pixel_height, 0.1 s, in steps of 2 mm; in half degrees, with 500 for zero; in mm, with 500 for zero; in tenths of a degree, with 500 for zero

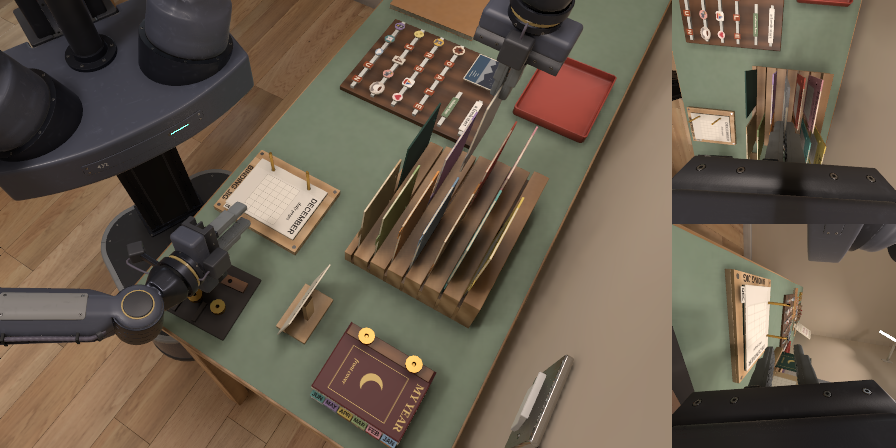R -165 763 441, 53 21 82, -4 -96 27, 25. L 222 554 523, -5 100 3, 85 5 -53, 2. Base. Camera 1654, -1 87 49, 100 1 0

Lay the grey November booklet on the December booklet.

R235212459497498484500 L479079562507500510498 B500500500
